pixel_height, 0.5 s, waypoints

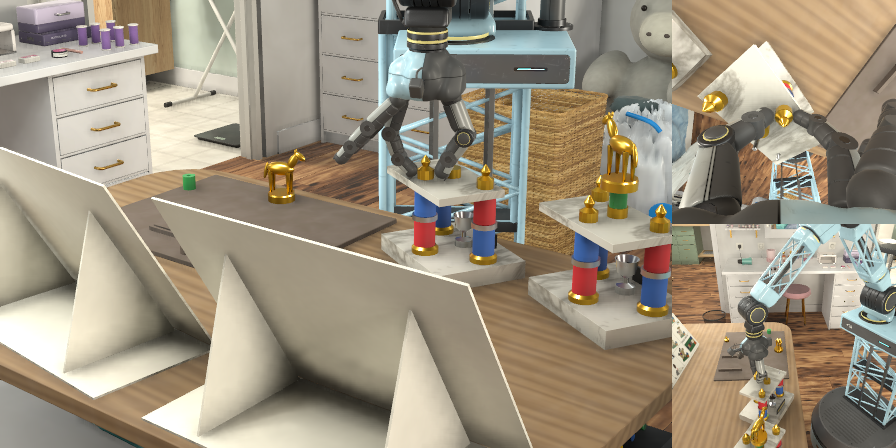R 128 490 1625, 0 100 0, -96 0 29, 25, tips 0 -26 176, 30 124 158, 0 22 179, -30 123 159. Camera 659, -1 34 94, 100 2 0

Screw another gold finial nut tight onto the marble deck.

R425162170500549499481t500512496i500487511m500481493r500487510
